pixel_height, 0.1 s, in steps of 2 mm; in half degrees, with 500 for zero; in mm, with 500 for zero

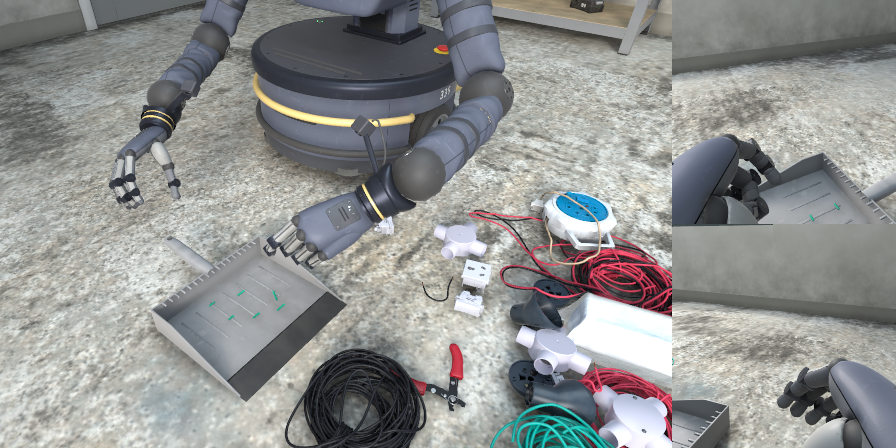R -322 485 701, 33 73 -59, -58 -33 -74, 62, tips 15 8 125, 21 85 126, 4 86 126, -13 86 122, -28 88 109. L -66 471 552, -53 79 31, 70 19 69, 41, tips 15 -8 117, 15 -86 118, 6 -43 74, -10 -40 66, -21 -39 59. Camera 628, 0 62 79, 100 -1 0

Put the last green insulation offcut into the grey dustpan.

R145179085500500500501t500500500i500500500m500500500r500500500l500500500 L298239087500498501499t500500500i500500500m500500500r500500500l500500500
